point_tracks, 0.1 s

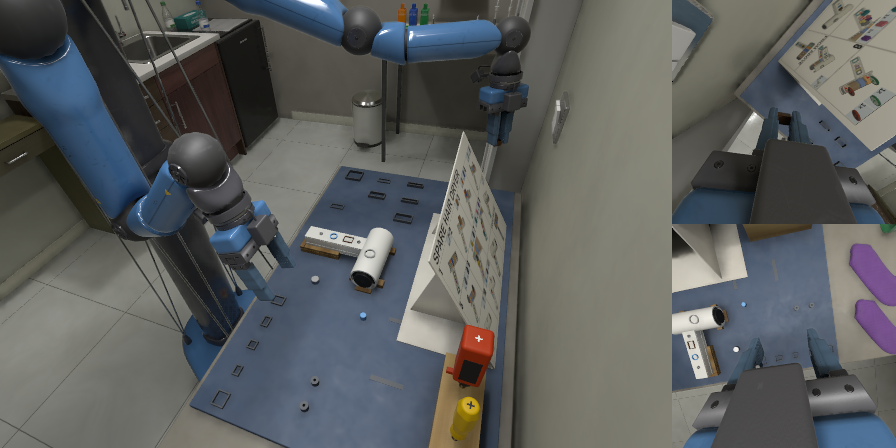R -100 88 614, 40 78 48, -37 62 -69, 64. L 393 -208 900, 11 83 54, -97 21 -12, 19. Base. Camera 1566, -8 -73 -68
0: (236.3, 218.8, 0.557)
1: (286.2, 258.6, 0.643)
2: (261.4, 294.9, 0.585)
10: (503.2, 86.1, 0.835)
11: (489.4, 138.7, 0.898)
12: (504.0, 135.7, 0.902)
base: (0.000, 0.000, 0.000)

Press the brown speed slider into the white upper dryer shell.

0: (249.2, 223.1, 0.568)
1: (290.4, 267.7, 0.646)
2: (276.7, 289.9, 0.610)
10: (492.1, 87.1, 0.848)
11: (480.8, 138.4, 0.912)
12: (491.7, 136.4, 0.915)
